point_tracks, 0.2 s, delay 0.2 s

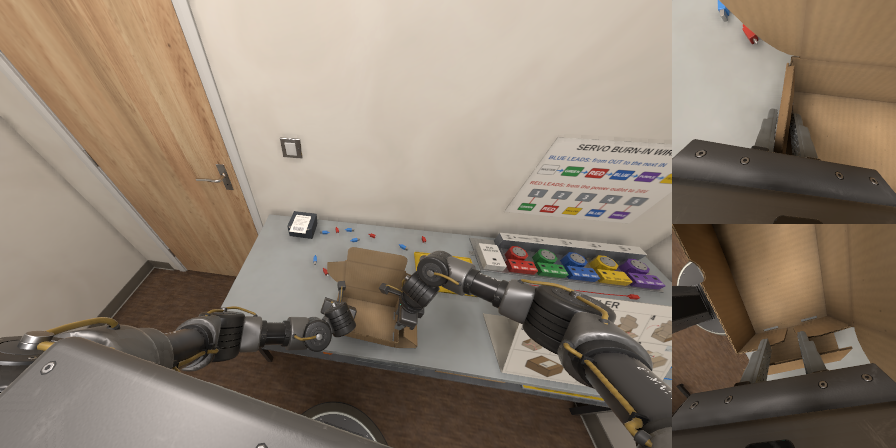R 211 319 748, -7 70 71, 26 -68 69, 38. L 6 302 837, -3 16 99, 94 33 -3, 20. Base. Camera 1642, 0 -70 -71
0: (409.2, 302.6, 0.663)
1: (397.5, 327.2, 0.728)
2: (398.6, 310.2, 0.768)
10: (337.8, 310.9, 0.719)
11: (341.6, 305.6, 0.836)
12: (331.4, 301.9, 0.838)
base: (0.000, 0.000, 0.000)

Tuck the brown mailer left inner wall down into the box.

0: (409.0, 302.4, 0.664)
1: (397.4, 326.9, 0.730)
2: (398.5, 310.1, 0.770)
10: (338.2, 310.4, 0.721)
11: (341.7, 305.1, 0.838)
12: (331.8, 301.6, 0.839)
